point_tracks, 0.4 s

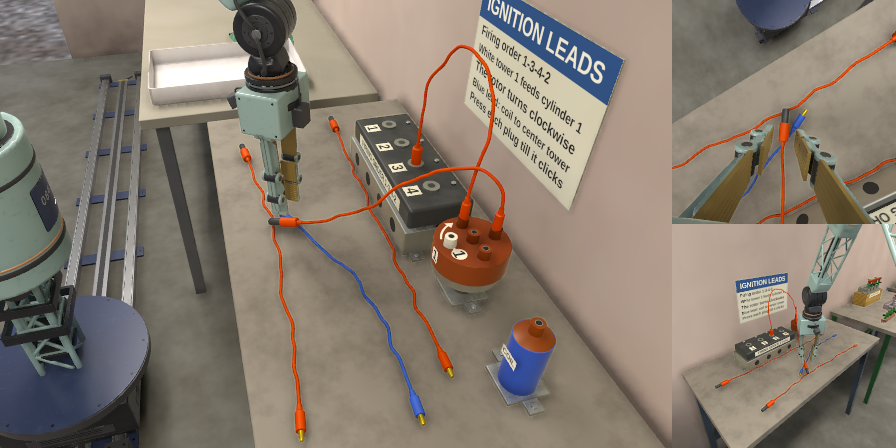R -101 -55 1040, 3 78 63, 39 -59 71, 39. Camera 712, 0 -77 -64
0: (278.3, 142.6, 0.964)
1: (277.3, 203.7, 1.019)
2: (290.9, 187.4, 1.060)

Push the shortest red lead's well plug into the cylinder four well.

0: (278.6, 144.2, 0.965)
1: (277.4, 205.0, 1.021)
2: (291.0, 188.7, 1.062)
